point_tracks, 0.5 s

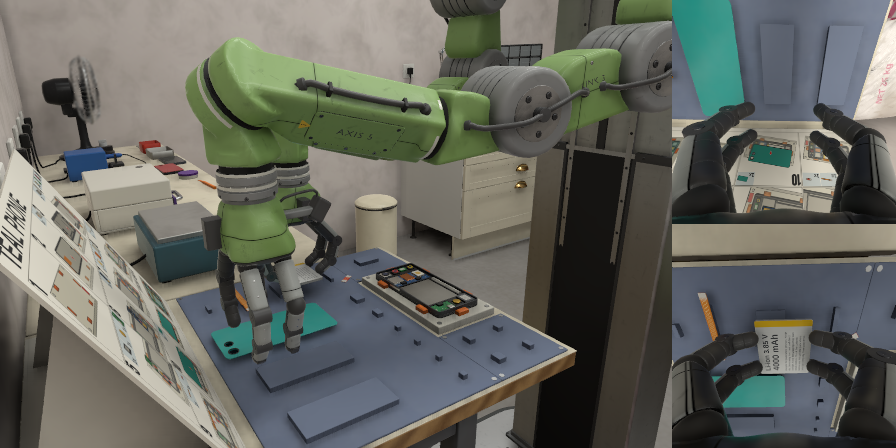R -63 80 794, 3 95 32, 87 -19 46, 51, tips 18 -33 134, 18 33 134, -18 33 134, -18 -33 134. L -82 114 548, 4 95 32, 49 26 -83, 65, tips 19 40 147, 18 -40 146, -18 -41 147, -18 41 147. Base. Camera 359, -4 -95 -32
0: (290.5, 200.5, 0.755)
1: (274.8, 278.3, 0.777)
2: (314.8, 267.9, 0.810)
3: (0.018, -0.033, 0.134)
4: (0.018, 0.033, 0.134)
5: (-0.018, 0.033, 0.134)
6: (-0.018, -0.033, 0.134)
10: (250.4, 223.1, 0.509)
11: (275.5, 344.4, 0.512)
12: (247.3, 310.7, 0.583)
13: (0.019, 0.040, 0.147)
14: (0.018, -0.040, 0.146)
15: (-0.018, -0.041, 0.147)
16: (-0.018, 0.041, 0.147)
base: (0.000, 0.000, 0.000)

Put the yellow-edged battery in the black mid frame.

0: (387.6, 195.4, 0.719)
1: (372.7, 275.8, 0.745)
2: (402.4, 267.2, 0.770)
3: (0.018, -0.020, 0.129)
4: (0.018, 0.015, 0.128)
5: (-0.018, 0.015, 0.127)
6: (-0.018, -0.015, 0.127)
10: (251.3, 222.5, 0.509)
11: (276.2, 343.8, 0.513)
12: (247.9, 310.1, 0.583)
14: (0.018, -0.040, 0.147)
16: (-0.018, 0.040, 0.147)
